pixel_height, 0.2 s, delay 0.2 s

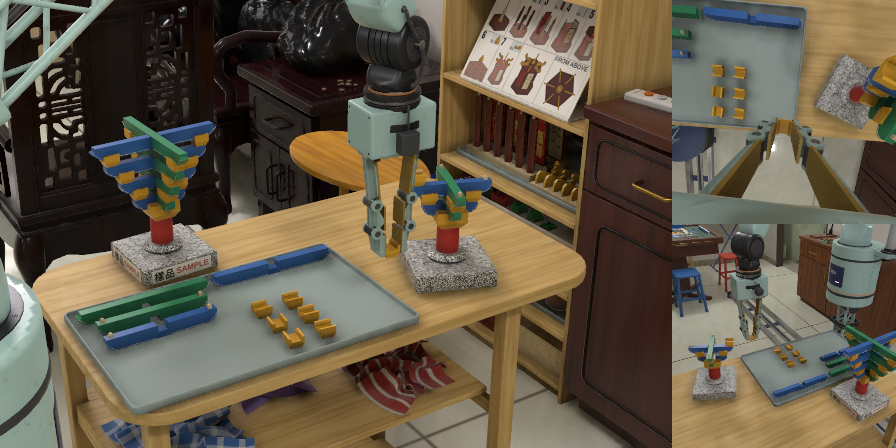R 84 774 1576, 0 100 0, 88 0 47, 27. Base. Camera 923, 0 43 90, 100 1 0

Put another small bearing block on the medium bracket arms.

R420188220500518500473 B500500500
